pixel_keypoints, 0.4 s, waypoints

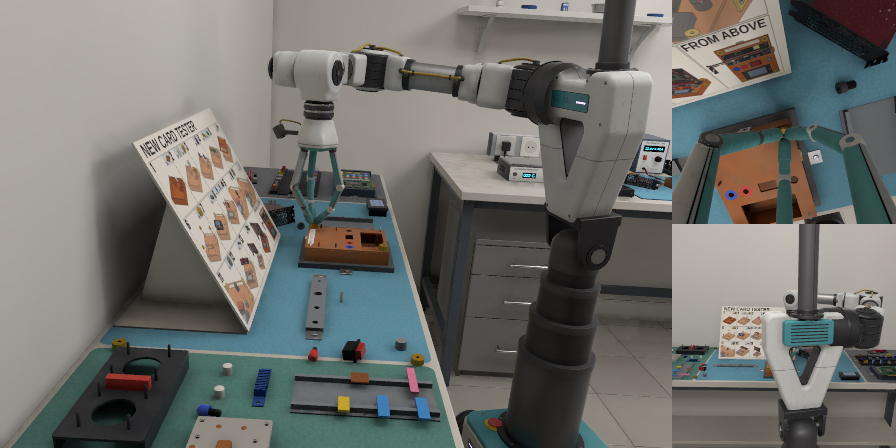R -45 -13 1137, -6 95 30, 73 -17 66, 3, tips 0 -9 199, 7 3 199, -6 5 199. Base. Camera 398, 6 -95 -31

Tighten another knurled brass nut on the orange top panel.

R480407502470491513483495493t500500500i502504501m498500501 B500500500
